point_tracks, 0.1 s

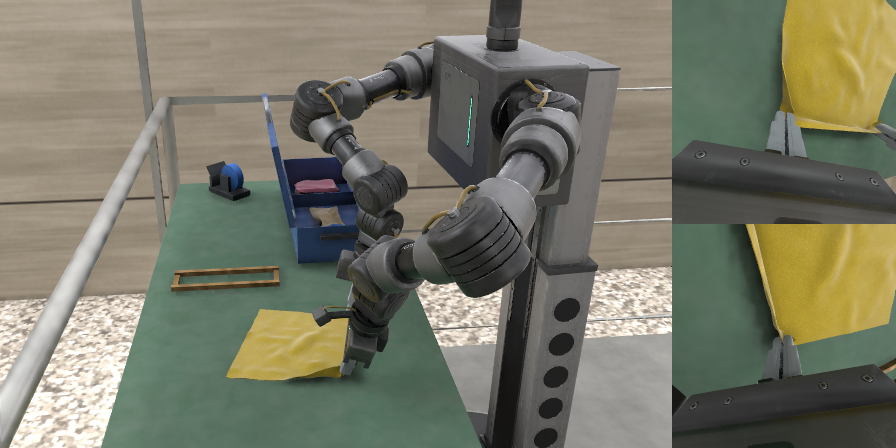R 35 181 1429, -25 89 37, -97 -25 -6, 2. L 21 263 1248, -26 73 63, 11 -62 77, 2. Base. Camera 786, 0 -91 -41
0: (367.0, 258.8, 1.385)
1: (356.7, 309.6, 1.430)
2: (346.8, 307.1, 1.428)
10: (364.7, 323.6, 1.173)
11: (346.7, 360.5, 1.256)
12: (345.5, 369.7, 1.240)
base: (0.000, 0.000, 0.000)

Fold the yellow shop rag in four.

0: (368.9, 261.4, 1.386)
1: (358.6, 311.9, 1.431)
2: (349.5, 309.6, 1.430)
10: (365.4, 328.0, 1.171)
11: (346.7, 364.4, 1.255)
12: (346.1, 373.1, 1.240)
